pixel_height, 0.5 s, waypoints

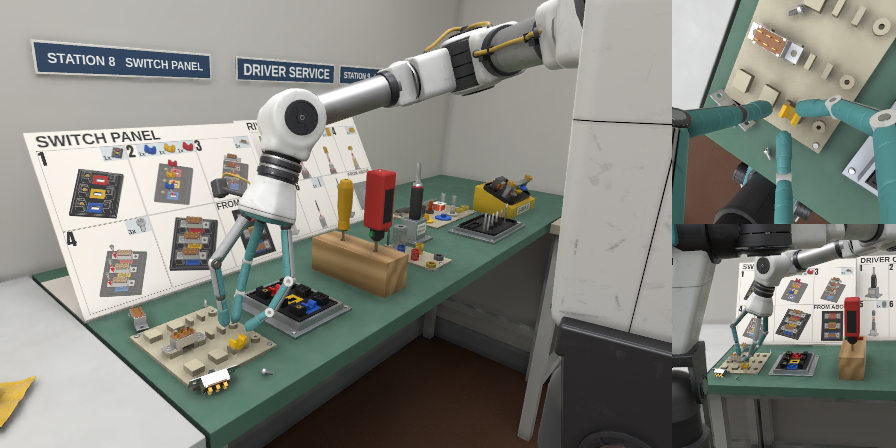R -127 323 570, -24 93 -27, 67 36 65, 25, tips 0 -19 200, 16 9 200, -16 10 200. Camera 377, 1 30 95, 100 -4 0

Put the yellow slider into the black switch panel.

R238333030500492504501t500500500i500500500m500500500
